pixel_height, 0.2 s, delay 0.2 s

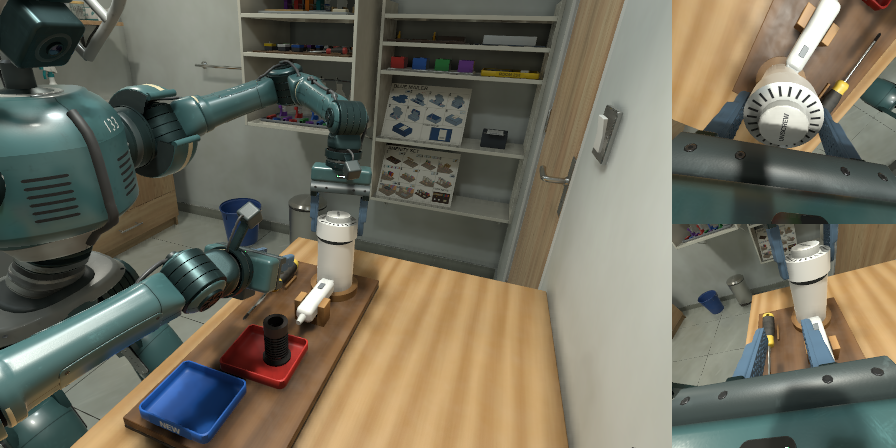R -93 342 583, 33 35 88, 93 1 -36, 41. L 14 341 708, -4 99 -10, -100 -4 6, 80. Base. Camera 508, 1 43 90, 100 -3 0

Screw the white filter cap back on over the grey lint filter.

R274256166 L336229161509500496486 B500500500
